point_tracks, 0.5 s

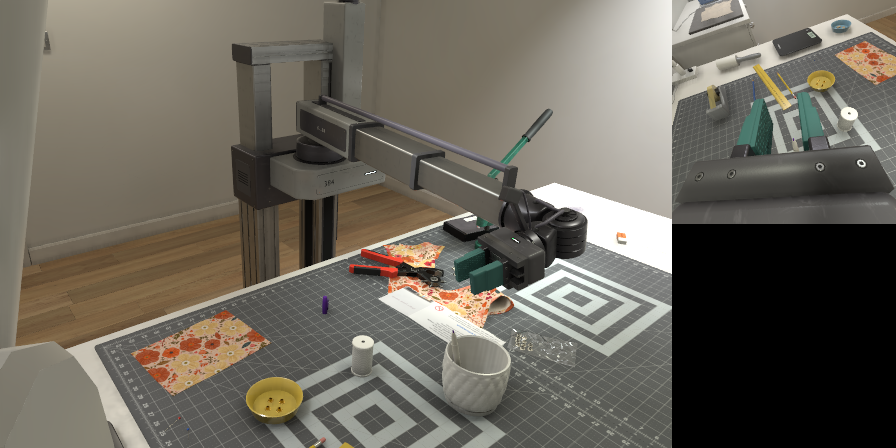R 207 79 815, -90 34 -26, -39 -39 84, 30. Base. Camera 663, 3 -91 -41
0: (531.9, 246.4, 0.846)
1: (479.3, 281.8, 0.794)
2: (459.8, 266.7, 0.835)
base: (0.000, 0.000, 0.000)

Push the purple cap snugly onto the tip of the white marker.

0: (517.5, 248.0, 0.852)
1: (464.6, 286.9, 0.803)
2: (445.0, 269.6, 0.848)
